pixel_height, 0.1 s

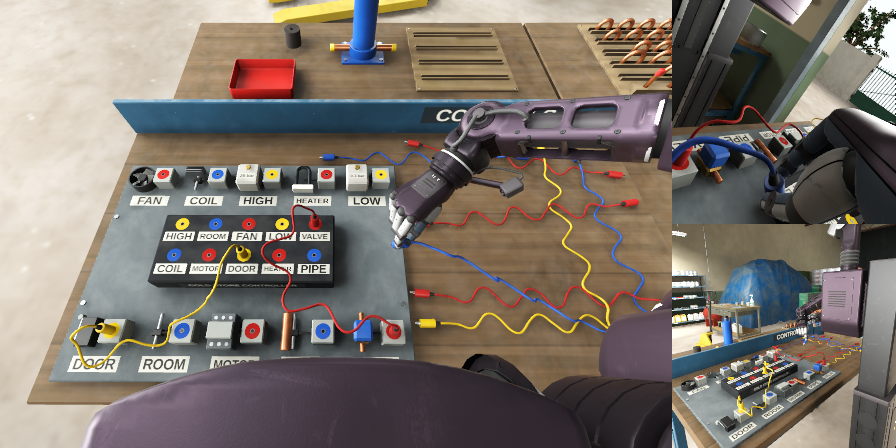R 110 453 208, -19 92 -34, -82 -34 -47, 4, tips 13 28 105, 13 51 106, 6 38 53, -9 35 47, -18 35 43. Base. Head 0 62. Camera 605, 0 88 47, 100 0 0

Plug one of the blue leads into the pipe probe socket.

R374265151486478476496t501513496i502487496m500500500r500500500l500500500 B500500500 E501500
